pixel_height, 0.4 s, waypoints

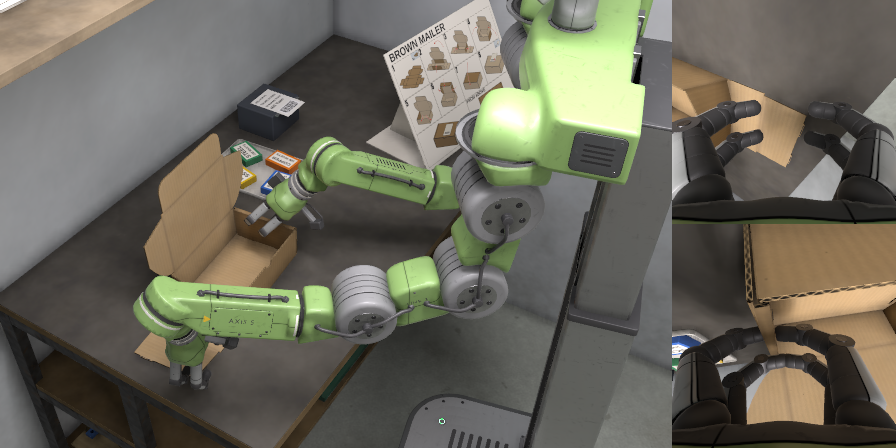R -160 1139 1293, -61 77 15, -42 -15 -90, 5, tips 18 -23 131, 18 -3 129, -18 6 132, -18 -4 132. L -233 1153 947, 10 92 37, -23 38 -90, 46, tips 19 31 130, 18 -31 131, -18 -31 131, -18 31 131. Base. Camera 1202, 0 66 75, 100 0 0

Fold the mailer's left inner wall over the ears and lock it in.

R256224063500500500495t501514494i499480479m500473481r500524481 L178347049499516500500t500500500i500501500m500500500r500500500 B500500500
